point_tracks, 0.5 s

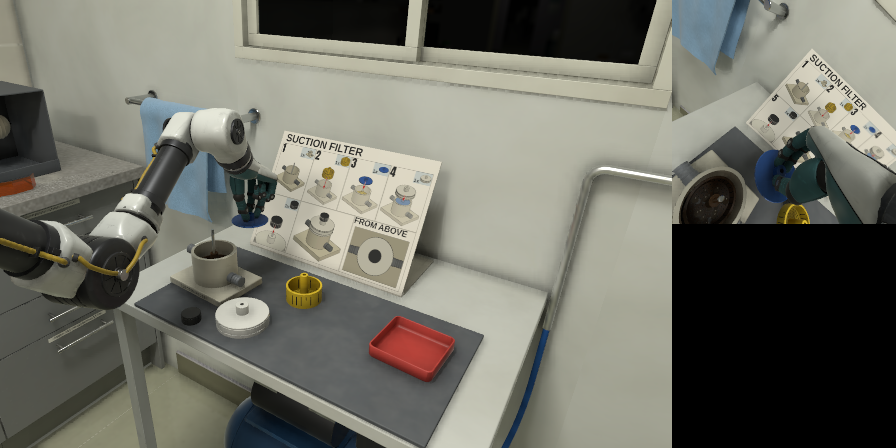R -179 -23 987, -5 91 42, 40 -37 84, 9, tips 15 35 124, 24 59 125, 6 59 125, -10 42 57, -22 42 51. Base. Camera 568, 4 -91 -42
0: (246.5, 156.1, 0.937)
1: (244.4, 214.6, 0.975)
2: (252.2, 209.7, 0.999)
3: (0.015, 0.035, 0.124)
4: (0.024, 0.059, 0.125)
5: (0.006, 0.059, 0.125)
6: (-0.010, 0.042, 0.057)
7: (-0.022, 0.042, 0.051)
base: (0.000, 0.000, 0.000)

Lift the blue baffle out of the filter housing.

0: (271.9, 202.3, 1.001)
1: (269.8, 254.3, 1.044)
2: (275.9, 250.9, 1.059)
3: (0.016, 0.045, 0.121)
4: (0.023, 0.054, 0.124)
5: (0.006, 0.055, 0.123)
6: (-0.010, 0.043, 0.056)
7: (-0.021, 0.041, 0.052)
